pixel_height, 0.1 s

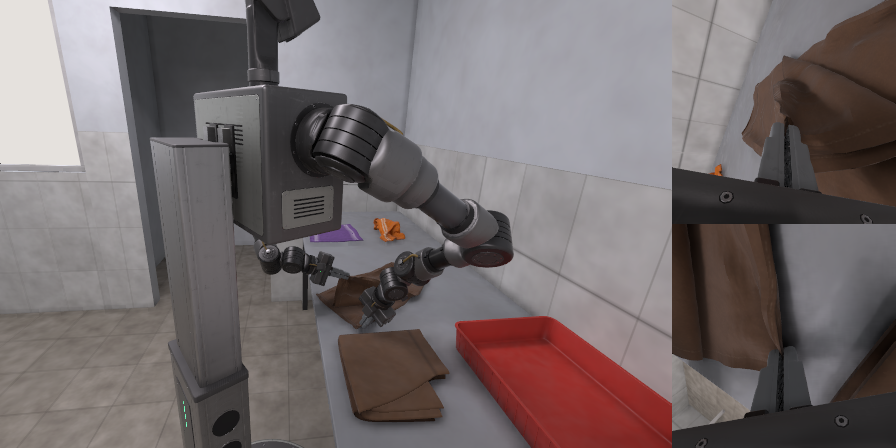R 117 616 894, -31 88 35, 58 47 -67, 3. L 56 536 1067, 90 37 25, -31 92 -26, 3. Base. Camera 638, 1 30 95, 100 -4 0

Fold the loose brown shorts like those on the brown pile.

R364322022501500500498 L344274102500500500499 B500500500
